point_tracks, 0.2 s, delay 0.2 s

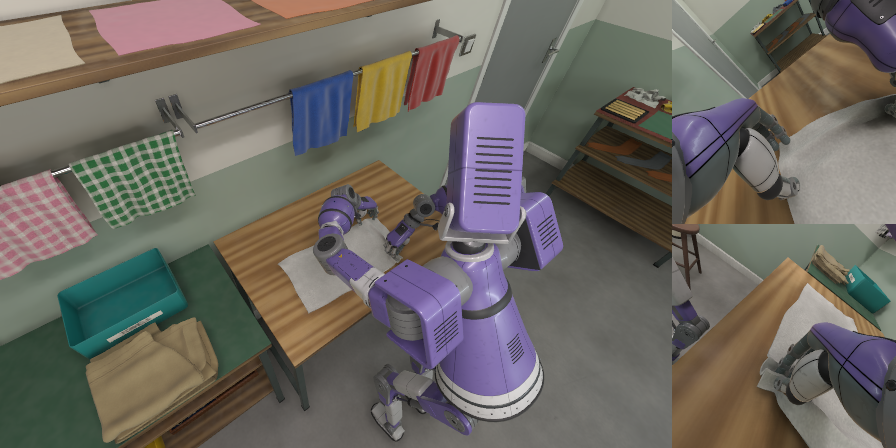R 233 113 1282, -2 66 75, -83 41 -38, 0, tips 18 45 121, 22 60 126, 4 55 124, -13 52 122. L 127 -18 1349, 4 62 78, -83 46 -33, 47, tips 13 -15 123, 22 -77 127, 2 -78 125, -12 -78 122. Base. Camera 1052, 2 -66 -75
0: (400.2, 232.5, 1.191)
1: (396.8, 250.9, 1.286)
2: (392.9, 253.2, 1.278)
3: (0.018, 0.045, 0.121)
4: (0.022, 0.060, 0.126)
5: (0.004, 0.055, 0.124)
6: (-0.013, 0.052, 0.122)
10: (367.2, 198.7, 1.255)
11: (359.5, 222.4, 1.338)
12: (372.5, 215.0, 1.360)
13: (0.013, -0.015, 0.123)
14: (0.022, -0.077, 0.127)
15: (0.002, -0.078, 0.125)
16: (-0.012, -0.078, 0.122)
base: (0.000, 0.000, 0.000)

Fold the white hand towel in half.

0: (400.2, 232.8, 1.192)
1: (396.8, 251.1, 1.286)
2: (393.0, 253.4, 1.279)
3: (0.020, 0.073, 0.105)
4: (0.019, 0.035, 0.115)
5: (0.004, 0.045, 0.119)
10: (368.6, 199.4, 1.263)
11: (360.7, 223.0, 1.345)
12: (373.8, 215.5, 1.368)
13: (0.015, -0.015, 0.125)
14: (0.021, -0.078, 0.126)
15: (0.004, -0.079, 0.125)
